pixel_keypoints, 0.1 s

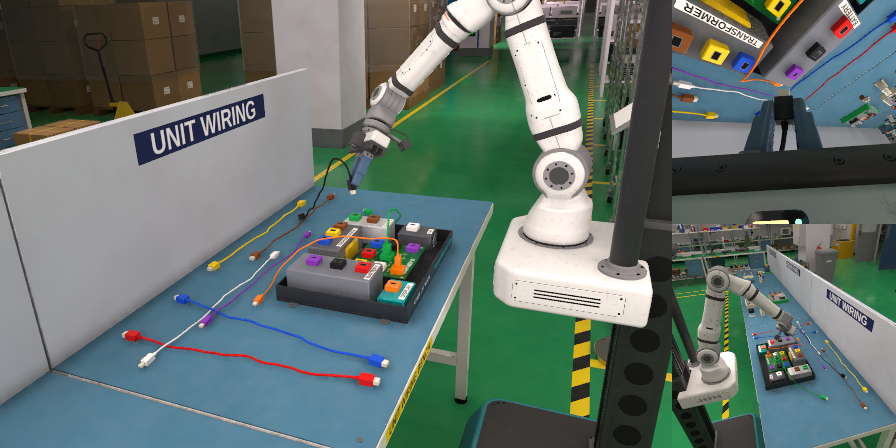R 44 -103 1364, -38 91 -17, 42 1 -91, 18. Base. Camera 636, -4 -93 -37

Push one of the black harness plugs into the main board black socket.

R557377520537443517544444532
